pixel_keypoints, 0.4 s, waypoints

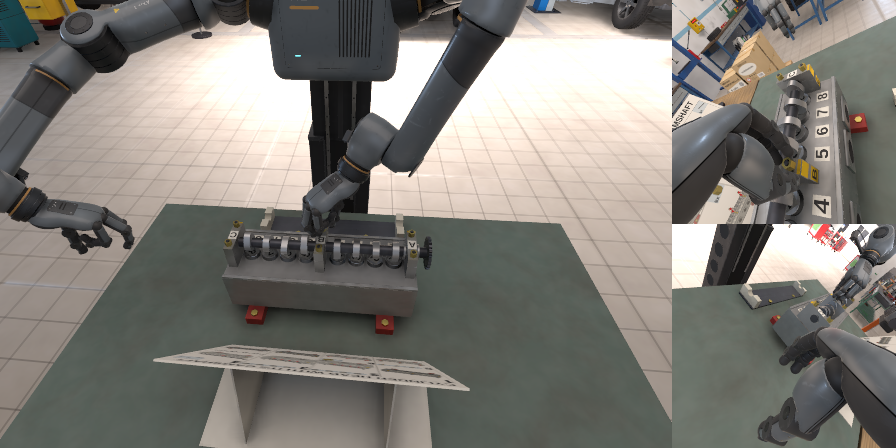R -494 42 716, 2 73 69, 97 -18 17, 72, tips 17 2 124, 28 91 125, 6 91 125, -13 40 67. L -27 2 734, 2 72 69, 89 -32 31, 19, tips 17 -29 124, 25 -64 124, 6 -65 125, -13 -40 67. Base. Camera 704, -2 -72 -69

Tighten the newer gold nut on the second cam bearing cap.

R239463501247534502290522500t500500500i500500500m500500500r500500500 L482433502495495503476504500t500501500i500501500r500500500 B500500500
